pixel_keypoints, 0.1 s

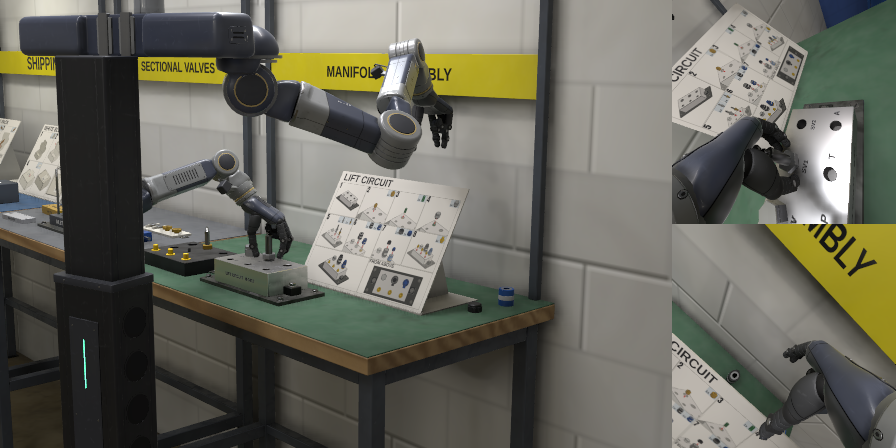R 215 -187 2225, 0 98 18, 62 -14 77, 96, tips 15 -12 123, 24 105 124, 6 106 125, -10 40 66, -21 39 60. L -164 68 2295, 0 98 17, -99 -2 13, 43, tips 15 -18 125, 24 -76 126, 6 -75 126, -10 -41 65, -22 -40 58. Base. Camera 571, 0 -98 -18

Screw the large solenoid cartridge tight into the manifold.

R591304500t500500500i500500500m500500500r500500500l500500500 L431467500421542494444540505t500500500i500500500m500500500r500501501l500500500 B500500500
